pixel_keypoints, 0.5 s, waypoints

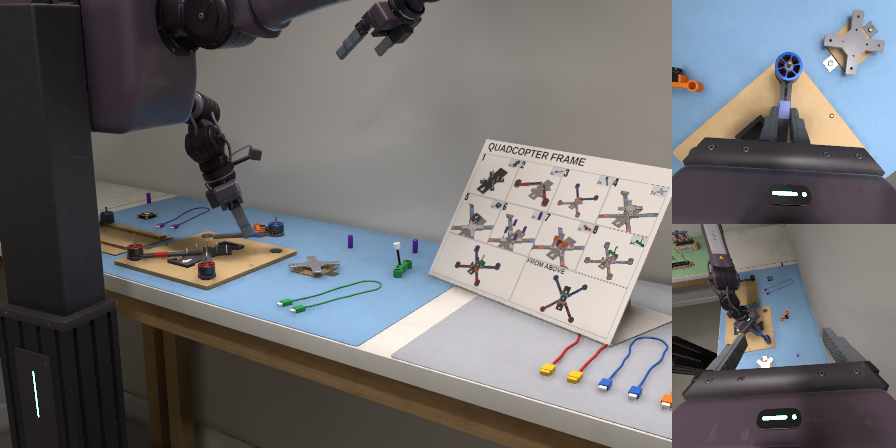R 53 -346 1461, -57 47 68, 66 -22 71, 110. L -194 14 1590, 38 87 31, 17 26 -95, 15. Base. Camera 494, -1 -96 -26

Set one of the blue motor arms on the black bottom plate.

R563181500 L387437501411513505410509496 B500500500
